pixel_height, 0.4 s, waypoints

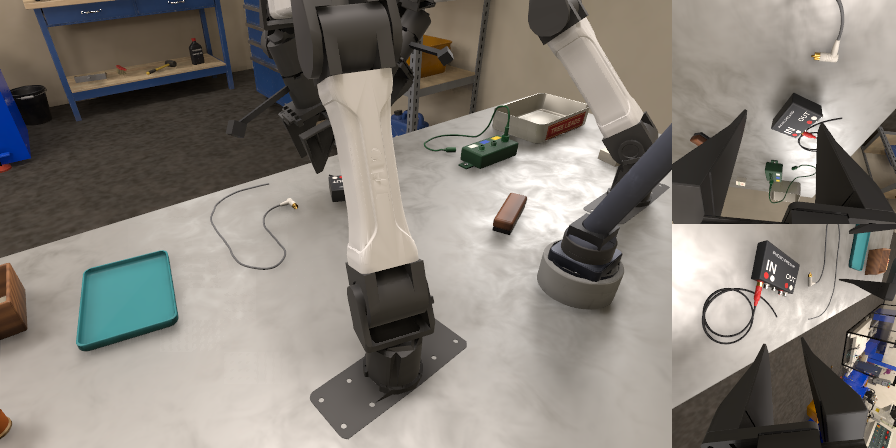R 84 293 881, -57 69 -44, -51 -72 -48, 35. L -59 328 697, 31 95 9, -39 5 92, 75. Camera 437, -2 56 83, 100 4 0

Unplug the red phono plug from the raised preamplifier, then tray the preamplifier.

R383100144500500500500 L324154088507534497500
